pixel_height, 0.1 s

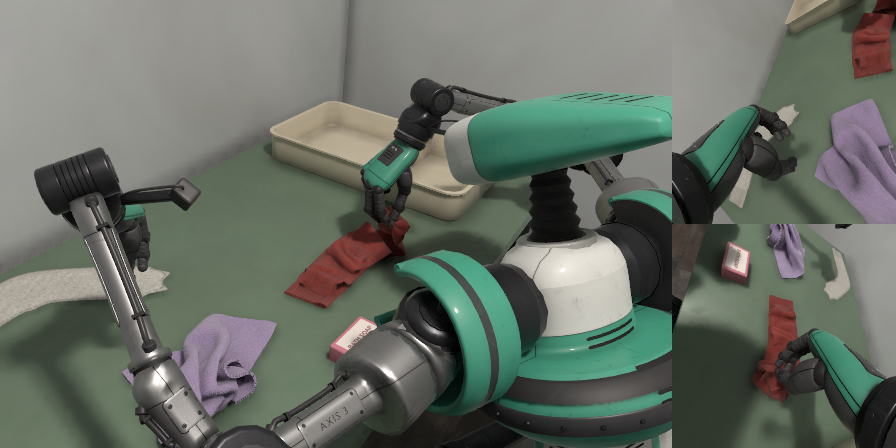R 135 562 951, 17 98 9, -85 19 -49, 0, tips 16 43 122, 23 56 124, 6 55 124, -10 43 56, -22 41 51. L -235 496 656, 0 100 1, 11 1 -99, 34, tips 15 -23 124, 23 -72 126, 6 -71 125, -10 -40 66, -21 -39 60. Base. Camera 644, 3 52 85, 100 -6 0

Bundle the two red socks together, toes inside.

R368223078504486494500t501511496i499494498m500496498r500500500l500500501 L132273149500500500499t500501500m500500500r500500500l500500500 B500500500
